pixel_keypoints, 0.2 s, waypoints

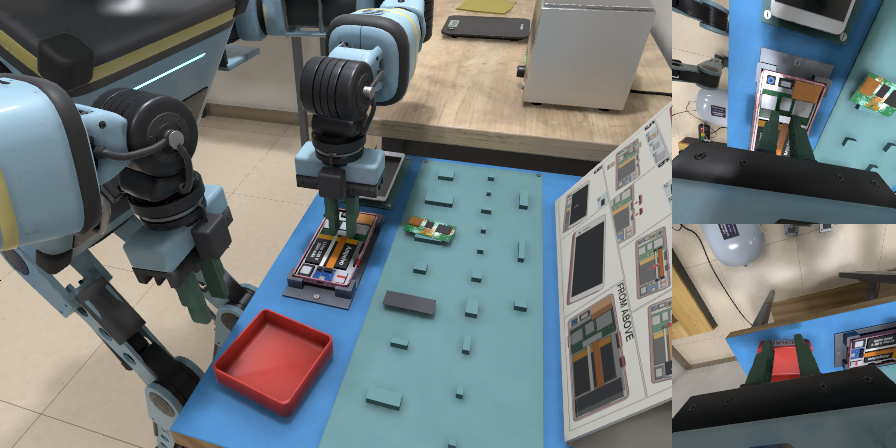R -143 86 553, 13 80 58, 31 -59 75, 29. L 10 4 714, 4 80 60, 95 16 -27, 15. Base. Camera 468, -4 -79 -61

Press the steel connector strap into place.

R341483499362639496386589502 L504397502517508502494502502 B500500500
